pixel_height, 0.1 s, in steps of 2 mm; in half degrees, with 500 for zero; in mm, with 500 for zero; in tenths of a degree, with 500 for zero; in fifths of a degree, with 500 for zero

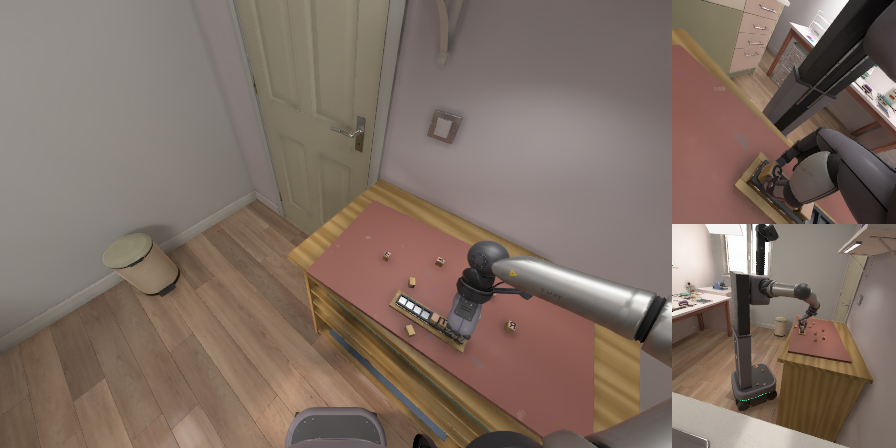R 289 571 178, 23 97 2, -59 16 -79, 9, tips 12 24 104, 13 53 105, 6 37 56, -8 35 50. Base. Head 0 48. Camera 1488, 0 74 67, 100 0 0

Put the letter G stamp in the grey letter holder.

R460331458500501500497t500503500i500498499m500500503r500499501 B500500500
